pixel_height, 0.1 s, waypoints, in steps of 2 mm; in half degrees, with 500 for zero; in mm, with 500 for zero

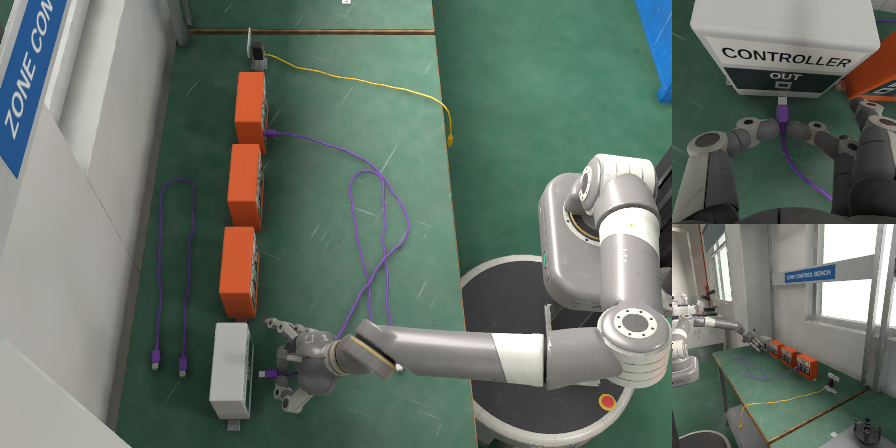R -102 1290 413, -62 78 10, 4 -10 99, 8, tips 0 -18 159, 30 94 176, 0 13 160, -30 95 176. Camera 2192, 0 87 50, 100 -1 0

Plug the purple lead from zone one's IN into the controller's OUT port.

R278372451500500500492t500509494i500497501m500487492r500497501
